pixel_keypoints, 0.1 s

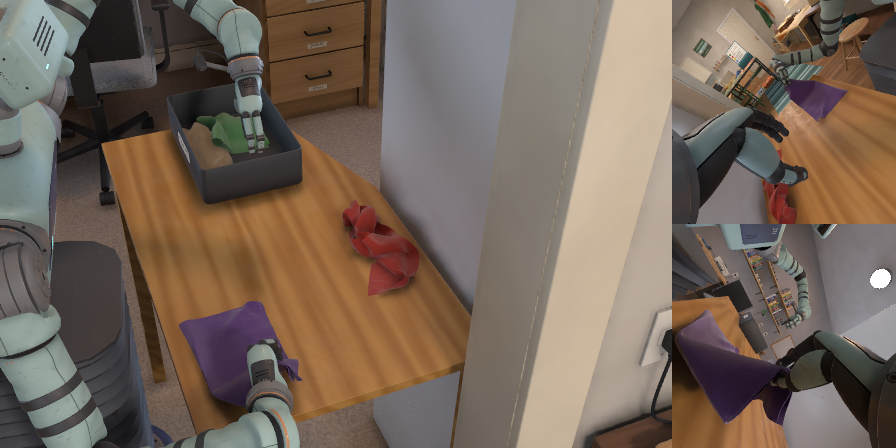R -99 211 1300, 16 9 98, -25 -96 13, 0, tips 13 32 105, 19 42 106, 1 41 106. L -156 -152 1546, 3 83 56, -30 -53 80, 49, tips 12 -9 105, 18 -70 105, 4 -70 105. Base. Camera 1877, 0 -78 -63

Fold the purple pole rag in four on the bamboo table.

R411687504435698502432680503t502525489i497485492m503491495 L409284500410361501419388499t500500500i500500500m500500500 B500500500
